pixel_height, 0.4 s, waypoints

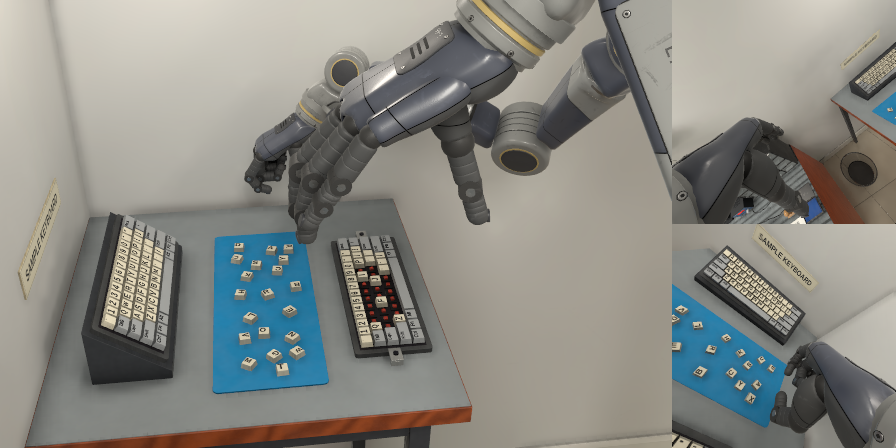R -94 636 1141, 0 100 0, -99 0 -12, 14, tips 17 26 106, 18 67 108, 6 43 74, -10 40 66, -22 39 59. L 40 275 470, 0 100 0, 100 0 1, 96, tips 15 12 123, 21 -106 124, 4 -106 125, -12 -107 122, -28 -104 102. Base. Camera 750, 0 52 85, 100 0 0

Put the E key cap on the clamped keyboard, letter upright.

R281219062499500500501t500500500i500500499m500500500r500500500l500500500 L393208475 B500500500
